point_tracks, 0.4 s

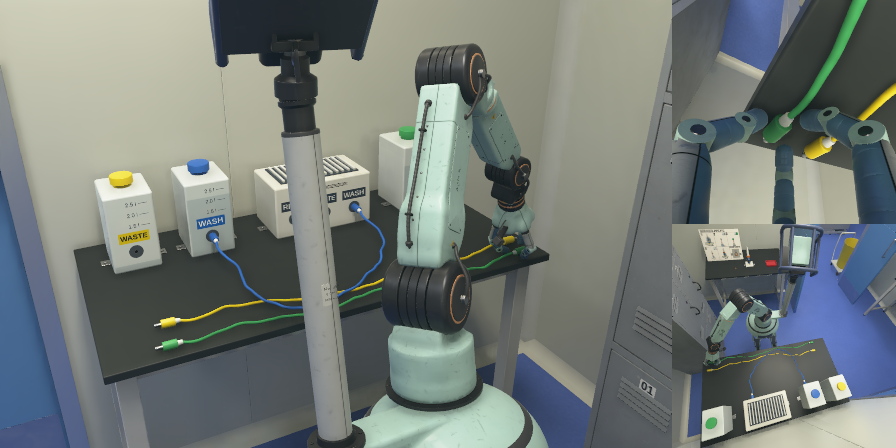R 435 57 1528, 27 69 67, -45 -52 72, 35, tips 0 -25 146, 21 13 146, -23 13 147. Base. Camera 1521, -1 -90 -43
0: (511.6, 211.5, 1.448)
1: (523.2, 253.0, 1.508)
2: (508.3, 240.6, 1.548)
3: (0.000, -0.025, 0.146)
4: (0.021, 0.013, 0.146)
5: (-0.023, 0.013, 0.147)
base: (0.000, 0.000, 0.000)

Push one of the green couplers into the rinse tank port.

0: (511.6, 212.8, 1.448)
1: (522.3, 253.5, 1.511)
2: (509.2, 242.6, 1.546)
3: (0.000, -0.022, 0.147)
4: (0.019, 0.011, 0.147)
5: (-0.018, 0.010, 0.147)
